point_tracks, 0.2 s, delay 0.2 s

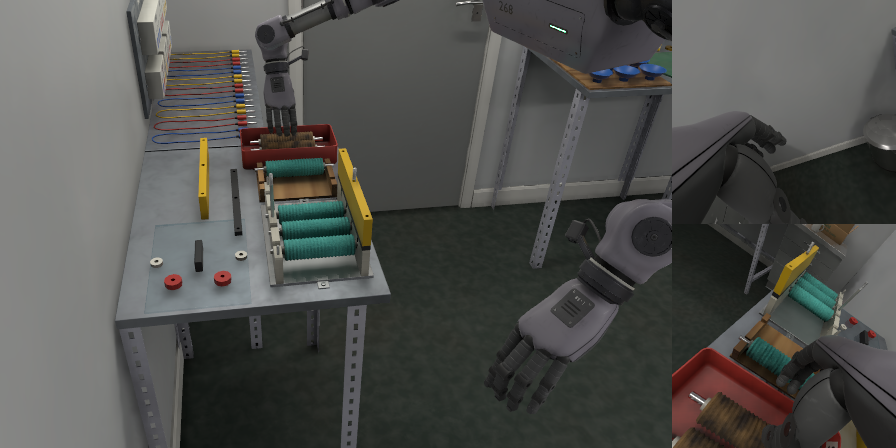R -125 -266 1627, 2 70 72, 17 70 -69, 45, tips 15 17 125, 23 77 126, 5 77 126, -13 77 122, -34 77 110. L 253 187 785, -3 81 58, 88 -25 39, 96, tips 15 12 123, 26 -105 124, 5 -106 125, -16 -106 122, -40 -102 103. Base. Camera 836, 2 -81 -58
0: (284.3, 85.0, 1.541)
1: (286.7, 116.5, 1.649)
2: (289.5, 130.8, 1.604)
3: (0.015, 0.017, 0.125)
4: (0.023, 0.077, 0.126)
5: (0.005, 0.077, 0.126)
6: (-0.013, 0.077, 0.122)
7: (-0.034, 0.077, 0.110)
10: (553.1, 299.4, 0.715)
11: (564.4, 353.1, 0.807)
12: (496.2, 384.3, 0.762)
13: (0.015, 0.012, 0.123)
14: (0.026, -0.105, 0.124)
15: (0.005, -0.106, 0.125)
16: (-0.016, -0.106, 0.122)
17: (-0.040, -0.102, 0.103)
base: (0.000, 0.000, 0.000)

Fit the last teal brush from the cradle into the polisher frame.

0: (288.4, 101.8, 1.497)
1: (292.0, 138.3, 1.595)
2: (294.2, 150.7, 1.543)
10: (553.7, 299.5, 0.714)
11: (565.1, 353.3, 0.806)
12: (496.9, 384.7, 0.761)
